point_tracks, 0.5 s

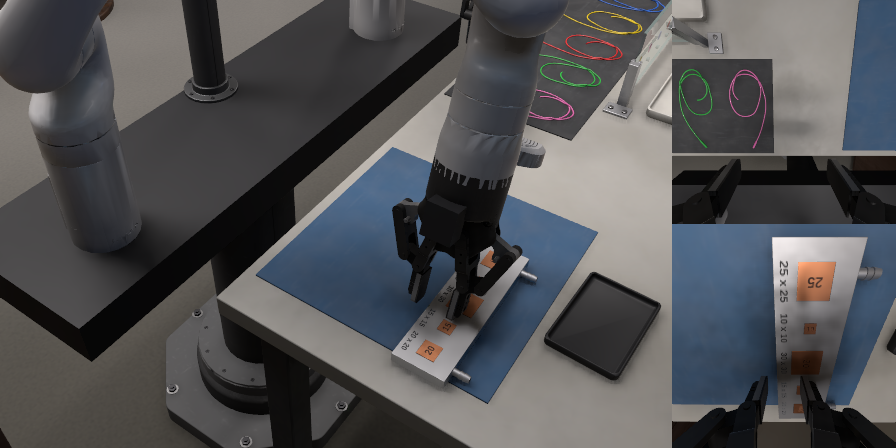R 107 67 755, -15 85 50, 82 39 -42, 35. L 202 -261 947, 0 73 69, -58 56 -59, 85. Camera 604, 0 -73 -69
0: (466.6, 186.1, 0.694)
1: (415.5, 276.6, 0.766)
2: (462.5, 299.4, 0.743)
10: (505.6, -70.9, 0.865)
11: (471.9, 38.5, 0.916)
12: (508.6, 6.3, 0.979)

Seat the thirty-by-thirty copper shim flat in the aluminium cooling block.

0: (496.3, 175.3, 0.687)
1: (442.0, 267.6, 0.759)
2: (490.5, 290.4, 0.736)
10: (505.7, -70.9, 0.865)
11: (472.1, 38.5, 0.916)
12: (508.8, 6.3, 0.979)
